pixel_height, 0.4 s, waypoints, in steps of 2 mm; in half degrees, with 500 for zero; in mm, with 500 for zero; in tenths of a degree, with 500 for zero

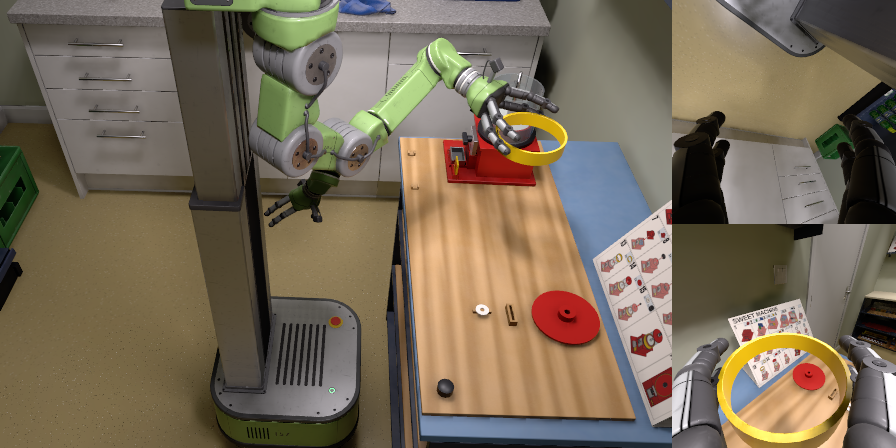R 405 755 1056, 69 20 -69, -71 -1 -71, 123, tips 19 -70 147, 18 69 147, -18 76 144, -18 -76 144. L -120 1327 1398, -43 87 26, -82 -25 -51, 126, tips 18 74 147, 18 -74 147, -18 -74 147, -18 74 147. Base. Camera 1939, 1 70 71, 100 -1 0

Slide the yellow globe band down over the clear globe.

R530100601501483500501t500500500i500500500m500450506r500550506 L290213306500500500500
